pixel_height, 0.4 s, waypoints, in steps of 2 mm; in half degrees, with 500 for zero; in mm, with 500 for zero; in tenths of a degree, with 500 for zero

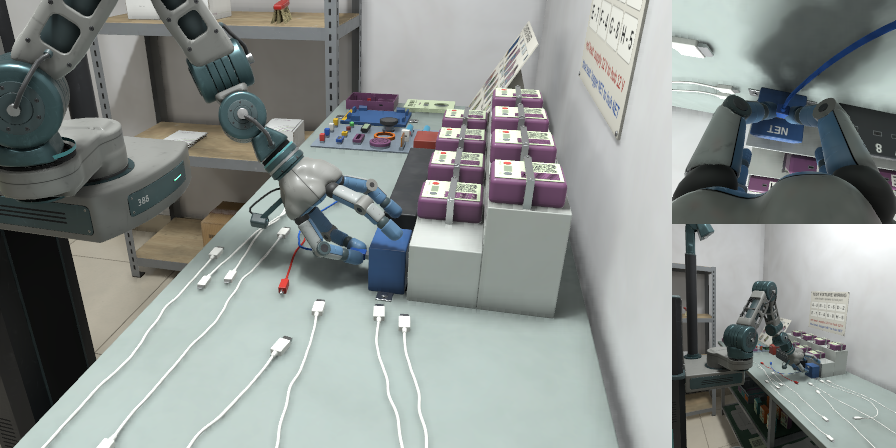R 37 419 797, 68 71 -19, 59 -37 71, 87, tips 0 -23 158, 15 0 155, 0 83 158, -87 0 158. Base. Camera 1276, 0 44 90, 100 1 0

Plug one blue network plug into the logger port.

R369244428500500500485t500514494i485499492m500500500r500500501 B500500500
